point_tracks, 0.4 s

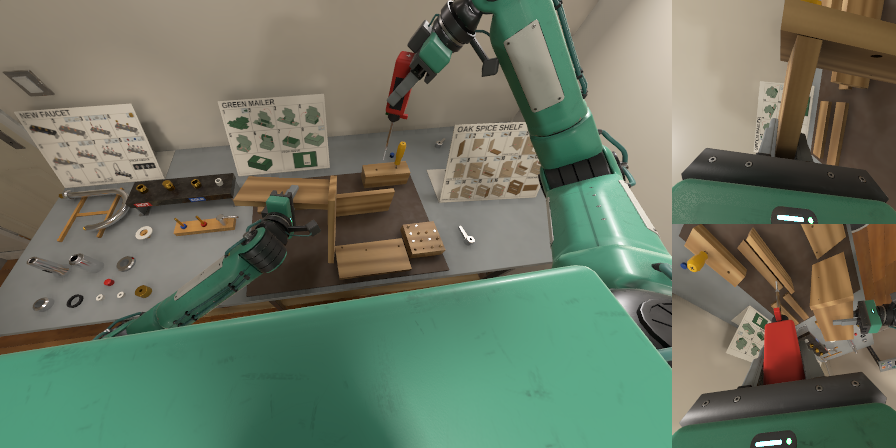R 131 -284 484, -47 29 83, -37 79 -49, 42. L -113 -83 610, 16 -66 74, -2 74 67, 18. Base. Head -9 58. Camera 762, 0 -52 -85
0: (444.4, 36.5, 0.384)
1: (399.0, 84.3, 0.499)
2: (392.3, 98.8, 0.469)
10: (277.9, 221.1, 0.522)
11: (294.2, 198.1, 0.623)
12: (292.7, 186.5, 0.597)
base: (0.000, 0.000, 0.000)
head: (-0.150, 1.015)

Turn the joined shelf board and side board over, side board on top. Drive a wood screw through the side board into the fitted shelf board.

0: (445.0, 35.8, 0.383)
1: (398.8, 84.9, 0.495)
2: (393.1, 97.2, 0.470)
10: (268.5, 219.0, 0.565)
11: (288.6, 193.2, 0.652)
12: (285.1, 187.6, 0.640)
